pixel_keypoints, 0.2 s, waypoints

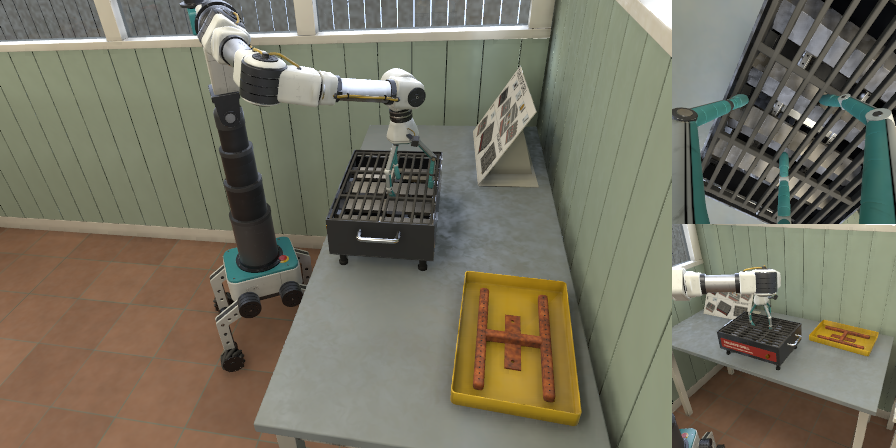R 202 -109 1444, 15 82 55, -97 0 26, 115, tips 0 -64 200, 55 32 200, -55 32 200. Base. Camera 908, -9 -82 -57

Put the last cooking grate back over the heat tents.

R566371490596428489544430492t500500500i509500499m485500498 B500500500
